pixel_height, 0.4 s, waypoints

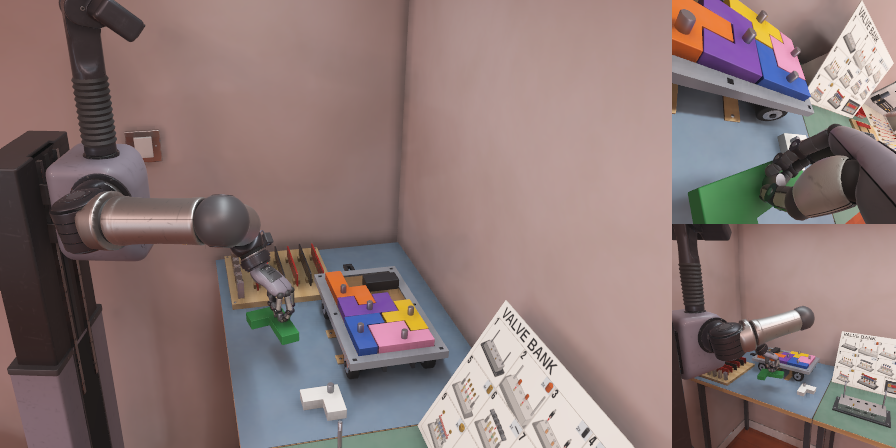R -113 773 1198, -1 100 0, 81 1 -59, 6, tips 13 30 105, 20 48 106, 5 50 105, -8 34 49. Base. Camera 873, 0 42 91, 100 -1 0

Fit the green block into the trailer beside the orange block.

R303286138500460502494t501514495i499493498m500493497r500501498 B500500500
